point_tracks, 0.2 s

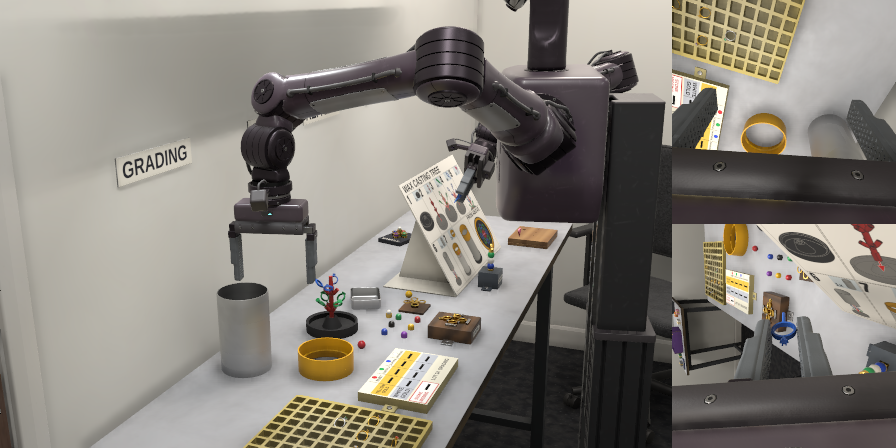R 309 -75 1957, -46 75 -48, 10 58 81, 21. L -99 80 1287, 3 96 27, -98 -3 20, 110. Base. Camera 696, -2 -96 -27
0: (478.4, 158.1, 2.015)
1: (460.6, 187.6, 1.941)
2: (460.1, 197.7, 1.974)
10: (270.0, 200.8, 1.255)
11: (235.4, 271.0, 1.300)
12: (312.7, 274.2, 1.274)
base: (0.000, 0.000, 0.000)

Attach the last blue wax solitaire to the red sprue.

0: (462.9, 159.3, 1.969)
1: (448.8, 189.9, 1.889)
2: (448.9, 200.4, 1.920)
10: (269.9, 200.7, 1.255)
11: (235.4, 270.9, 1.300)
12: (312.7, 274.1, 1.274)
